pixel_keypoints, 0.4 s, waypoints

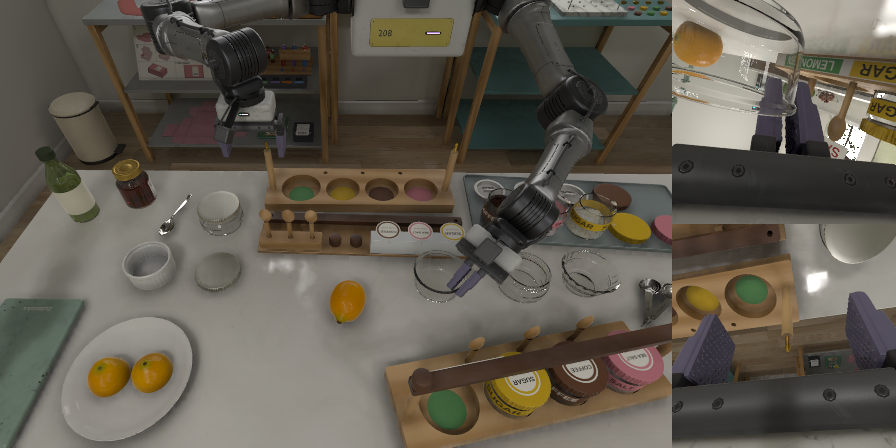R -156 -148 751, 0 68 74, -100 -1 1, 94. L 213 110 682, -65 75 9, 67 63 -40, 8. Base. Camera 646, -1 -68 -74

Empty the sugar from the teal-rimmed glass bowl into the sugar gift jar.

R407296500448383500389383500 L660526517619607518610596512 B500501500
